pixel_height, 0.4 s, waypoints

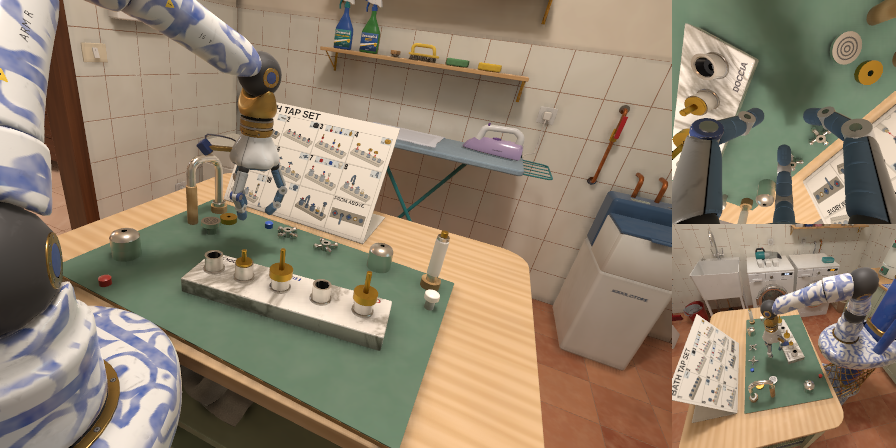R -130 319 687, -3 100 0, 32 0 95, 52, tips 0 -34 147, 29 17 147, -29 17 147. Base. Camera 440, 6 44 90, 99 -13 0

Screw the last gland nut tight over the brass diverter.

R241200105504415501501t500500500i500501500m500500500 B500500500
